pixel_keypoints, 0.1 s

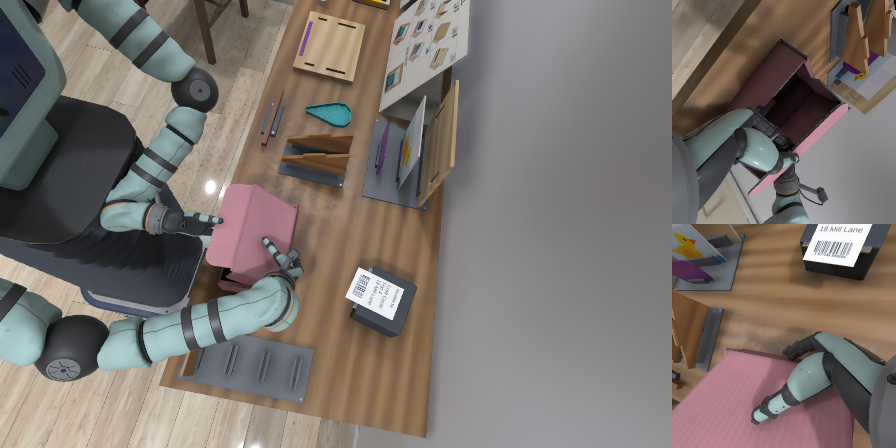R -122 55 775, -42 -63 65, 53 41 74, 81, tips 13 -8 104, 18 85 106, 4 87 105. L -237 -2 729, 91 -3 -41, -38 -43 -82, 0, tips 13 -31 104, 18 -41 105, 4 -42 104. Base. Camera 840, 14 -38 -91

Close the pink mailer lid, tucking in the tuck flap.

R463597500430524503457546497t500500500i500501500m499499500 L352506524384496509390502507t504466481i496522488m500511494 B500500500
